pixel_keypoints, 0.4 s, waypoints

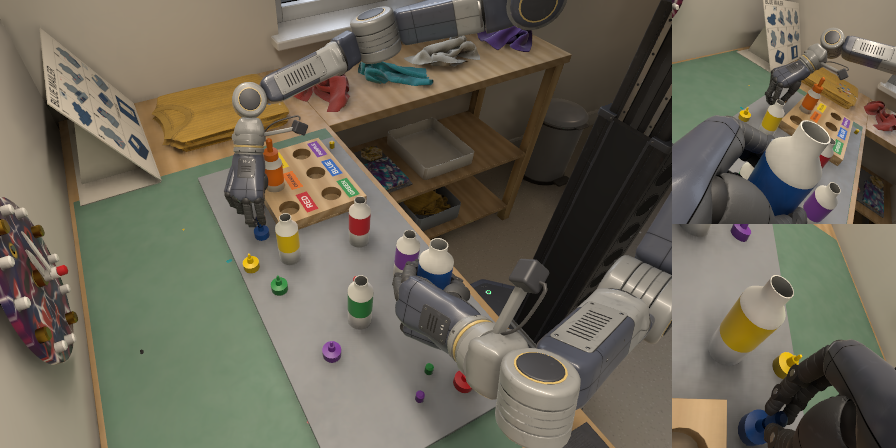R -162 -14 953, 0 70 71, -5 71 -70, 5, tips 15 35 124, 24 54 125, 6 56 125, -10 43 56, -22 42 51. L 137 71 627, 29 -23 93, 95 22 -24, 19, tips 16 -28 123, 23 -61 124, 6 -63 125, -10 -43 56, -22 -42 51. Base. Camera 731, -1 -70 -71

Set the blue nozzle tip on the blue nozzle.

R417426504424486501423496506t500511496i499496499m500494497r500500500l500500500 L588627500604578503588571498t500493499i500502500m500506498r500500500l500500500 B500500500
